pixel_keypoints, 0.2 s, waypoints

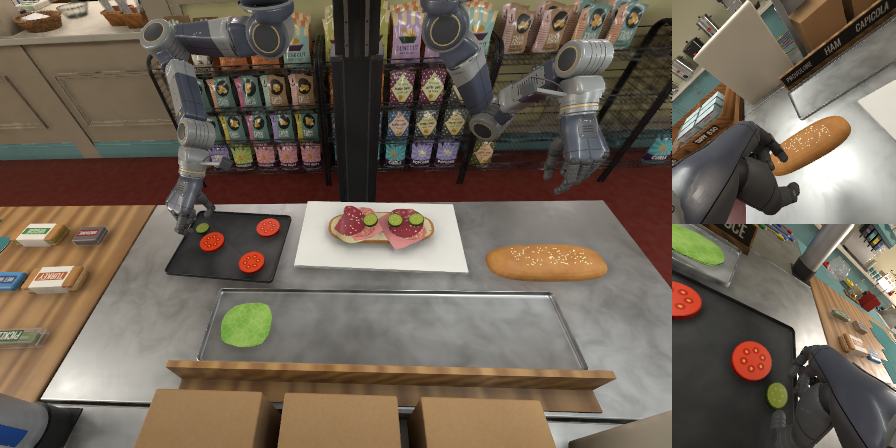R -361 4 830, 5 66 75, -45 68 -57, 29, tips 16 17 107, 16 77 107, 6 44 74, -10 40 66, -22 39 60. L 469 -91 670, 5 67 74, -4 -74 67, 18, tips 15 -24 124, 15 -69 125, 6 -43 74, -10 -40 66, -21 -39 60. Base. Camera 617, -5 -67 -74

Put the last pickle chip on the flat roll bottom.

R349459517374496518359518513t500500501i500500500m500500500r500500500l500500500 L745362500712428497719442503t500500500i500500500m500500500r500500500l500500500 B500500500
